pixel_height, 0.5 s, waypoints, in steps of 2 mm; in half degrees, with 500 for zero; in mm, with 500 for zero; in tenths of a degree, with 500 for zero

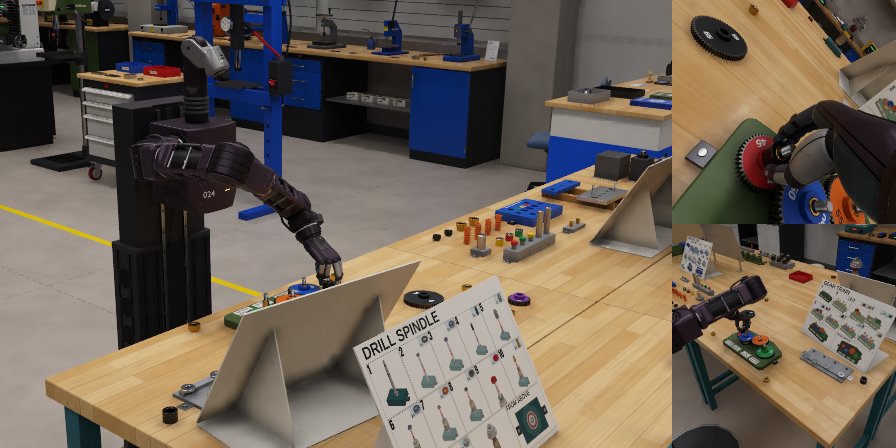R -7 751 1988, 0 100 0, 76 0 -65, 24, tips 13 20 105, 20 57 106, 6 57 105, -8 36 47, -18 35 43. Base. Camera 1671, 0 29 96, 100 -2 0

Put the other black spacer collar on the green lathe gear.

R327282460500500500513t500494500i500507499m500507500r500498505l501498505 B500500500
